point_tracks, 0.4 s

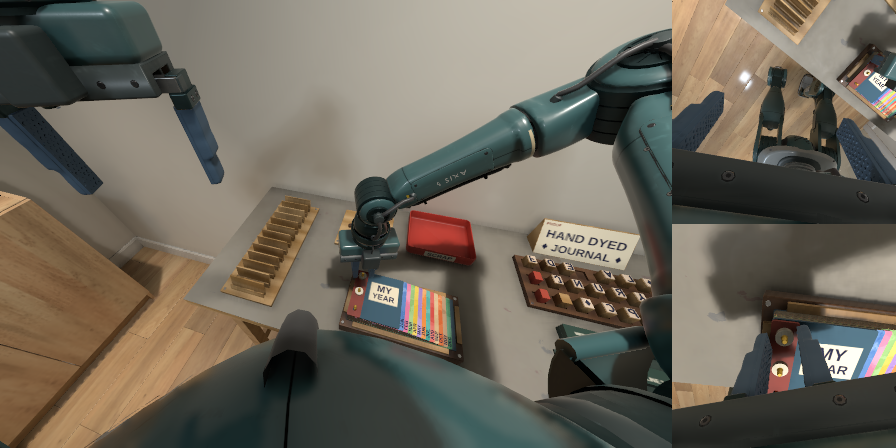R 62 107 509, 0 69 73, 100 -5 5, 26. L -184 -50 222, 0 69 73, 99 -10 10, 110. Base. Head -8 47. Camera 527, 0 -69 -73
0: (367.9, 235.9, 0.422)
1: (352.1, 270.5, 0.508)
2: (372.2, 269.2, 0.510)
10: (29.5, 4.2, 0.135)
11: (217.5, 167.8, 0.229)
12: (77.3, 178.6, 0.216)
base: (0.000, 0.000, 0.000)
head: (-0.140, 0.813)

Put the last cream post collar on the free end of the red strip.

0: (364.1, 209.9, 0.451)
1: (350.4, 249.0, 0.533)
2: (367.8, 243.6, 0.544)
